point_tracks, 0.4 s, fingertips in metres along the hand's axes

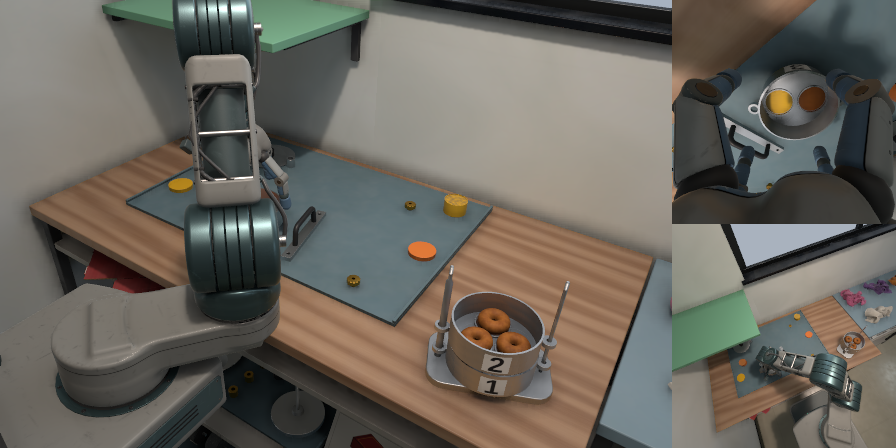R -174 -61 1140, 5 78 62, 40 -59 70, 142, tips 0 -81 158, 81 0 158, 0 80 158, -81 0 158. Base. Camera 667, 2 -84 -55
0: (239.3, 140.5, 1.065)
1: (227.1, 216.0, 1.083)
2: (268.1, 171.5, 1.197)
3 thumb: (0.000, -0.081, 0.158)
4 index: (0.081, 0.000, 0.158)
5 middle: (0.000, 0.080, 0.158)
6 ring: (-0.081, 0.000, 0.158)
base: (0.000, 0.000, 0.000)

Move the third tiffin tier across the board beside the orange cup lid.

0: (241.1, 139.5, 1.093)
1: (228.0, 213.5, 1.101)
2: (264.6, 173.0, 1.225)
3 thumb: (0.000, -0.082, 0.158)
5 middle: (0.000, 0.081, 0.158)
6 ring: (-0.082, 0.000, 0.158)
